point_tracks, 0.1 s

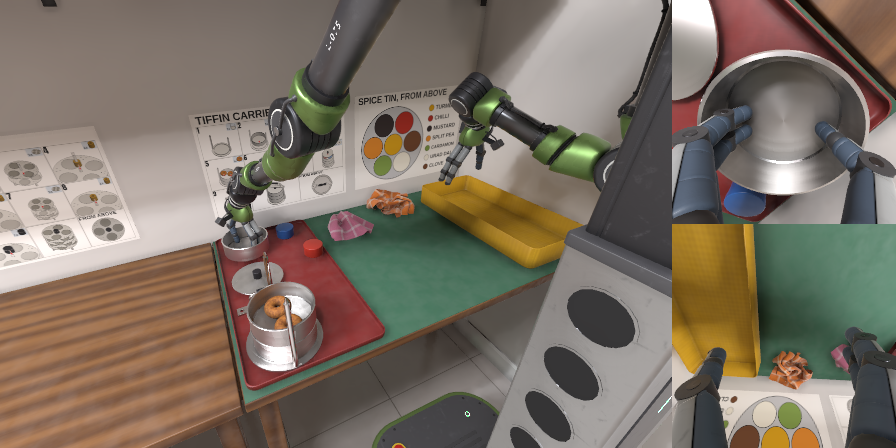R 366 -152 904, -3 77 64, -83 33 -44, 126, tips 0 -75 146, 12 74 147, -12 74 147. L -285 60 992, 4 86 50, -82 -26 51, 69, tips 0 44 145, 12 -42 147, -12 -43 146. Base. Camera 570, -4 -86 -50
0: (475.0, 130.5, 0.828)
1: (478.0, 164.1, 0.936)
2: (444.8, 177.1, 0.872)
3: (0.000, -0.075, 0.146)
4: (0.012, 0.074, 0.147)
5: (-0.012, 0.074, 0.147)
10: (237.8, 208.2, 0.932)
11: (235.9, 237.8, 1.015)
12: (254.9, 246.0, 0.970)
13: (0.000, 0.044, 0.145)
14: (0.012, -0.042, 0.147)
15: (-0.012, -0.043, 0.146)
base: (0.000, 0.000, 0.000)

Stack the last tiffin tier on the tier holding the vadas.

0: (474.9, 130.6, 0.828)
1: (477.9, 164.2, 0.936)
2: (444.7, 177.2, 0.872)
10: (237.6, 207.8, 0.931)
11: (235.6, 237.5, 1.014)
12: (254.8, 245.7, 0.969)
14: (0.012, -0.043, 0.147)
